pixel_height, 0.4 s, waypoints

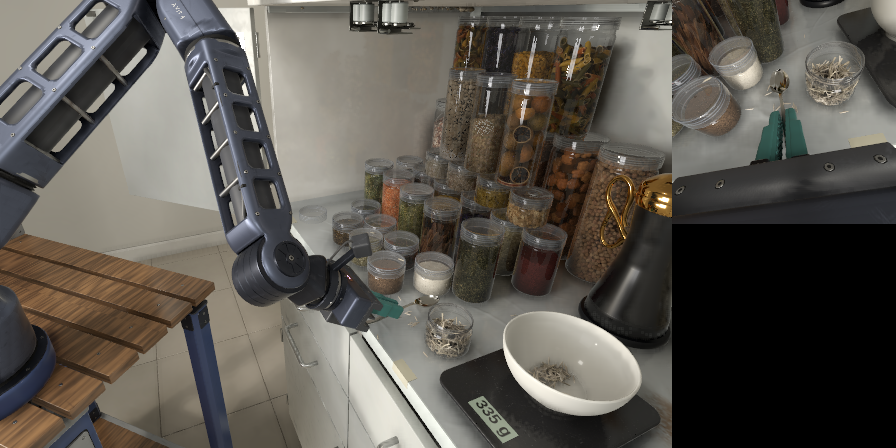R 88 417 512, 77 55 33, 40 -1 -92, 6. Camera 453, 0 46 89, 100 0 0

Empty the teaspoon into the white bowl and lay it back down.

R390316018501500500494
